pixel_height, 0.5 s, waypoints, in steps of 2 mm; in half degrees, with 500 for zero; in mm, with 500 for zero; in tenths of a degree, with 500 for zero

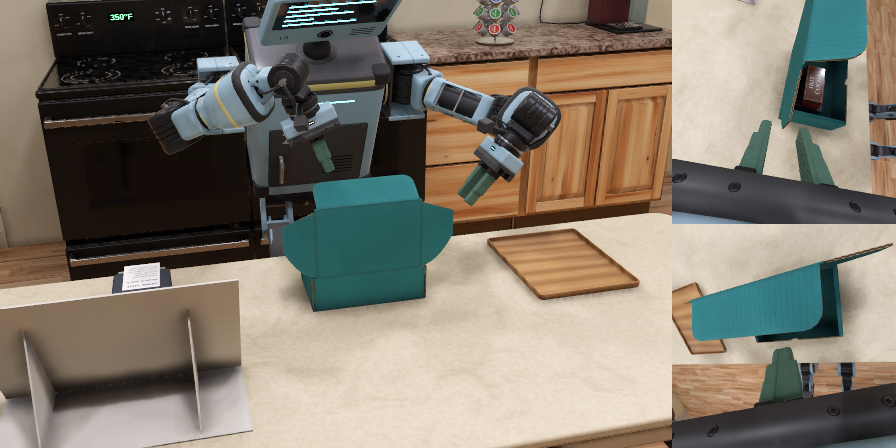R -30 524 1488, 34 94 6, -92 35 -18, 0. L 258 584 1451, -62 77 -12, -20 -1 98, 30. Base. Camera 1559, -1 40 91, 100 3 0

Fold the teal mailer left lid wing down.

R291169518471446483530 L467194488 B500500500
